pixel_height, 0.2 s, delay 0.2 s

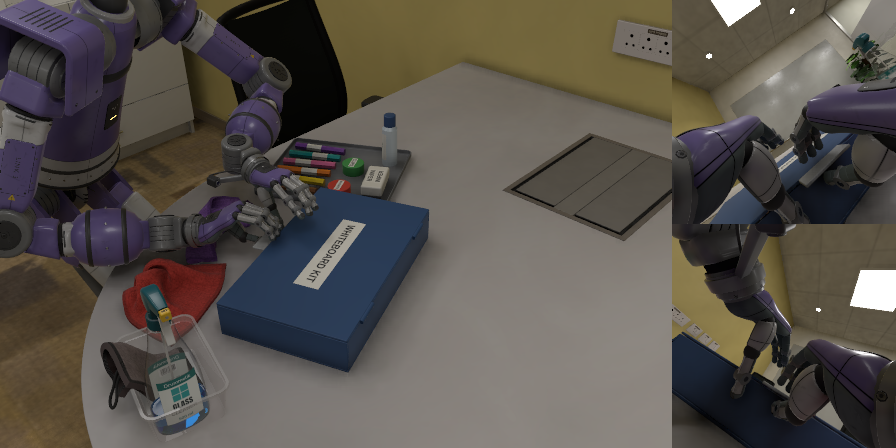R -161 773 1112, 88 45 -17, 44 -89 -8, 22, tips 15 28 124, 22 67 125, 4 64 125, -12 64 121. L -121 757 1135, 45 70 -55, -44 71 55, 96, tips 15 12 123, 21 -104 125, 4 -106 125, -12 -107 122. Base. Camera 847, -2 56 83, 100 4 0

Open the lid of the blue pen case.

R272235074499497499499t500500500i499499500m500501500r500502500 L294223087500501500499t500500500i500498499m500500500r500500500 B500500500
